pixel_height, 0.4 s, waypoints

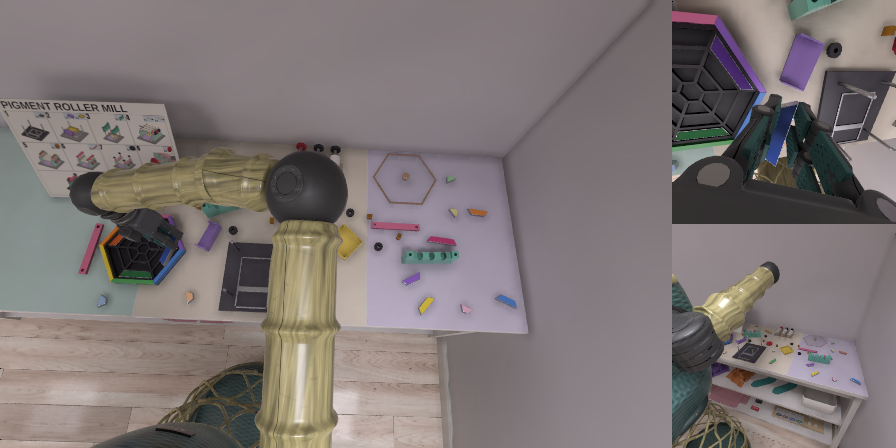R -388 866 280, 25 96 -8, 92 -26 -28, 18. Base. Camera 1000, 5 93 35, 100 -5 0

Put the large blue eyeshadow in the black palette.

R155246089499522497490 B500500500
